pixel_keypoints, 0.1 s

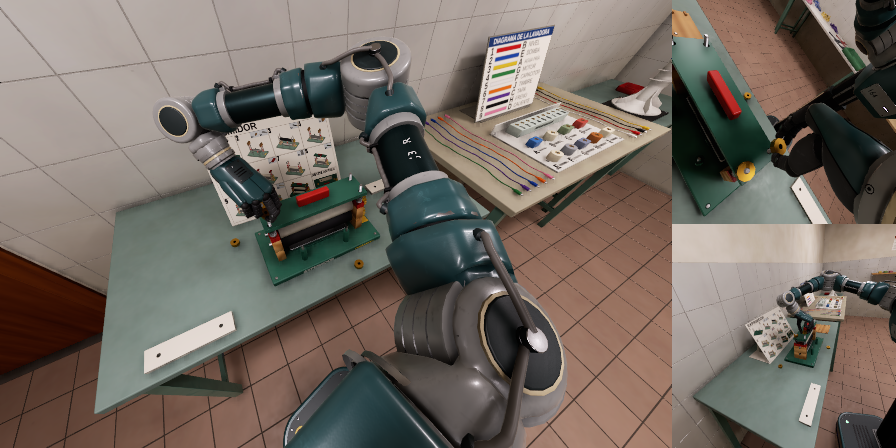R -160 -27 512, 0 62 79, 84 42 -33, 19, tips 15 26 124, 24 62 125, 7 60 125, -10 43 56, -22 42 51. Base. Head -43 52. Camera 609, 0 -62 -79

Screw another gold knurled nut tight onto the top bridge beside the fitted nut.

R414419501425479496433485506t500517496i499494498m499491496r500500500l500500500 B500500500
